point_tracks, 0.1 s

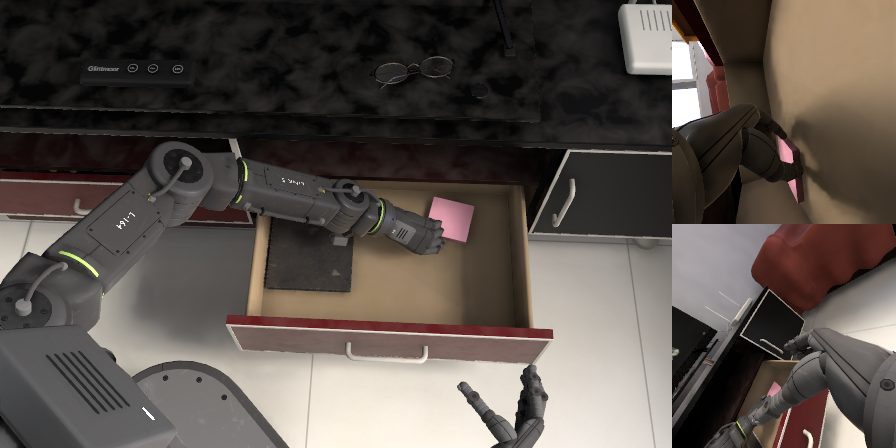R 212 205 930, -28 -82 50, 94 -14 30, 81, tips 13 -10 103, 18 89 104, 3 90 105, -11 90 102, -24 88 86. L 169 15 1283, 55 -15 82, -69 -63 35, 25, tips 13 -14 105, 13 -65 105, 5 -37 62, -8 -34 56, -18 -33 50. Camera 1287, -4 -45 -89
0: (536.8, 471.5, 0.871)
1: (463.5, 388.3, 0.915)
2: (530.9, 372.2, 0.946)
3: (0.013, -0.010, 0.103)
4: (0.018, 0.089, 0.104)
5: (0.003, 0.090, 0.105)
6: (-0.011, 0.090, 0.102)
7: (-0.024, 0.088, 0.086)
10: (396.8, 243.0, 1.185)
11: (420.0, 223.5, 1.291)
12: (438.3, 239.3, 1.276)
13: (0.013, -0.014, 0.105)
14: (0.013, -0.065, 0.105)
15: (0.005, -0.037, 0.062)
16: (-0.008, -0.034, 0.056)
17: (-0.018, -0.033, 0.050)

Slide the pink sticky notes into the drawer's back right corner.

0: (536.7, 471.4, 0.871)
1: (463.3, 388.2, 0.915)
2: (530.8, 372.0, 0.946)
10: (402.8, 241.6, 1.189)
11: (424.6, 221.3, 1.295)
12: (443.4, 236.6, 1.280)
14: (0.012, -0.065, 0.105)
17: (-0.018, -0.033, 0.049)
